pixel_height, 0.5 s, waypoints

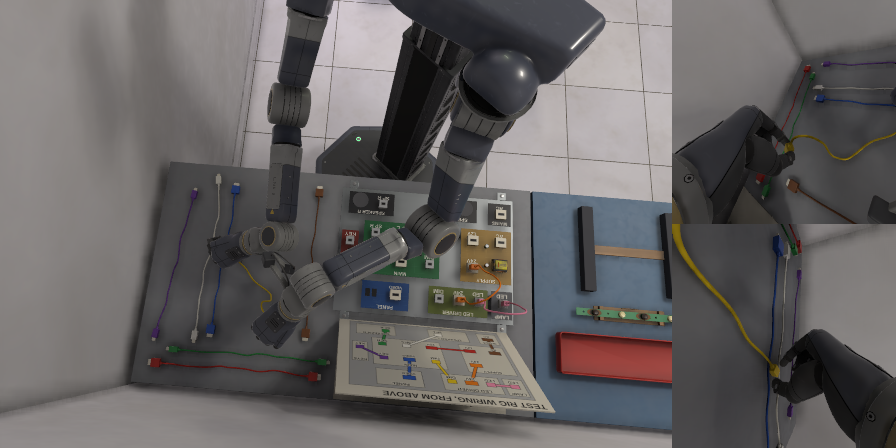R -281 1182 237, -41 78 48, -76 0 -65, 12, tips 15 28 124, 15 65 125, 7 44 74, -10 40 66, -22 39 59. L -138 1083 38, -3 100 3, 73 0 68, 3, tips 15 -33 124, 16 -58 126, 7 -45 63, -10 -43 56, -22 -42 51. Base. Camera 1206, 1 97 24, 100 -1 0

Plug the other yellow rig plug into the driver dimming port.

R224245014500502500490t500506500i501491500m500500500r500500500l500500500 L271321123500500500497t500493498i501507498m500501502r500500501l500500501 B500500500
